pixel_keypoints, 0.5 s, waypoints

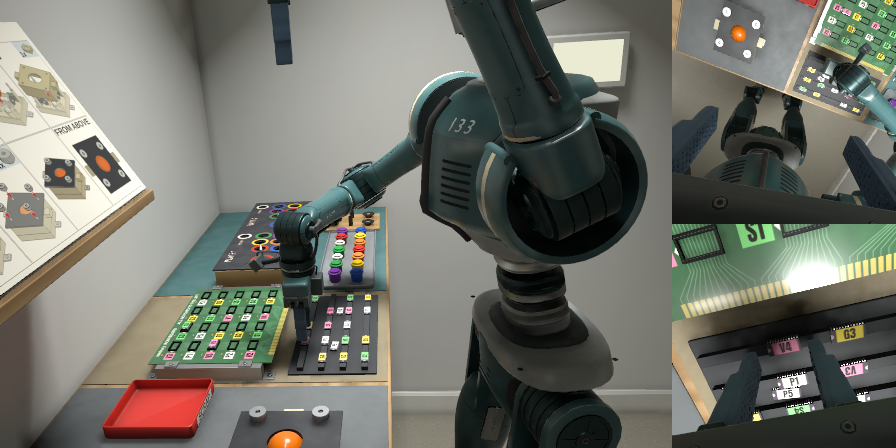R -64 204 1139, 6 94 34, 8 -34 94, 43. L -71 -236 794, 7 94 34, -7 -34 94, 110. Base. Camera 1482, -7 -94 -34

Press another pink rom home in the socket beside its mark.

R463583505466677505470653505
